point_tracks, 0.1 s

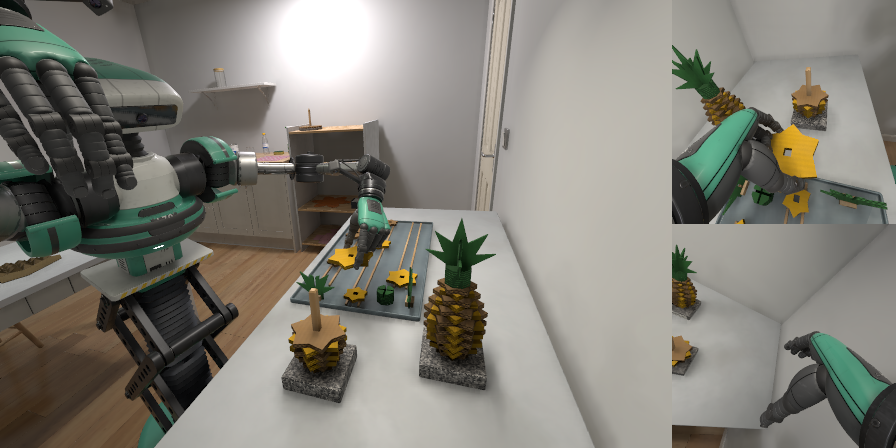R -221 -45 276, 7 94 35, 83 14 -55, 96, tips 15 -12 123, 21 106 124, 4 106 125, -13 107 122, -28 104 102. L 37 71 702, -34 91 23, -23 -31 92, 50, tips 15 -1 125, 15 -89 126, 6 -45 63, -11 -42 56, -22 -41 51. Base. Camera 468, -7 -93 -35
0: (31.6, 14.4, 0.235)
1: (64.1, 169.0, 0.308)
2: (115.7, 175.5, 0.245)
3: (0.015, -0.012, 0.123)
4: (0.021, 0.106, 0.124)
5: (0.004, 0.106, 0.125)
6: (-0.013, 0.107, 0.122)
7: (-0.028, 0.104, 0.102)
10: (370.5, 205.3, 0.675)
11: (347.1, 248.4, 0.735)
12: (355.7, 261.0, 0.670)
13: (0.015, -0.001, 0.125)
14: (0.015, -0.089, 0.126)
15: (0.006, -0.045, 0.063)
16: (-0.011, -0.042, 0.056)
17: (-0.022, -0.041, 0.051)
base: (0.000, 0.000, 0.000)

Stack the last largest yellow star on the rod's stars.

0: (31.1, 14.5, 0.234)
1: (63.8, 169.1, 0.308)
2: (115.5, 175.7, 0.245)
10: (372.8, 204.8, 0.615)
11: (348.4, 253.1, 0.668)
12: (355.6, 264.3, 0.617)
13: (0.015, -0.014, 0.126)
14: (0.016, -0.077, 0.126)
16: (-0.011, -0.043, 0.056)
17: (-0.021, -0.041, 0.052)
